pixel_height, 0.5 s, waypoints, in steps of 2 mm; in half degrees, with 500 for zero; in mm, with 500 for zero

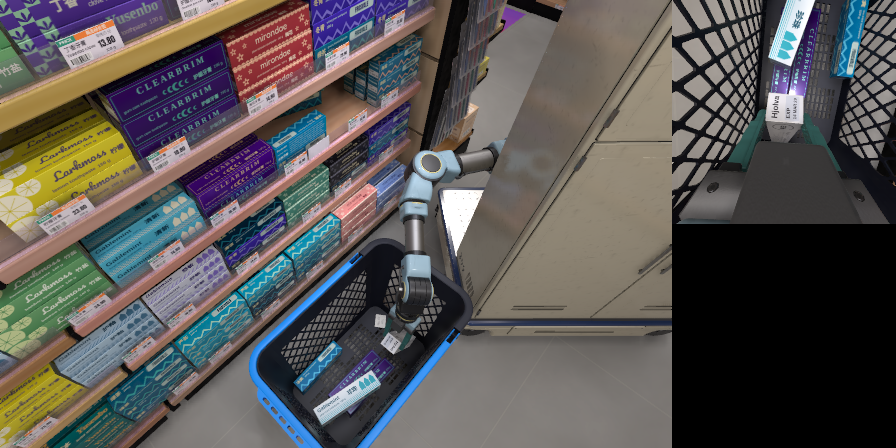R 163 1164 421, -14 98 -17, -74 1 67, 49. Camera 1402, -1 81 59, 100 1 0

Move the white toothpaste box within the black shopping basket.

R401322138523500479499
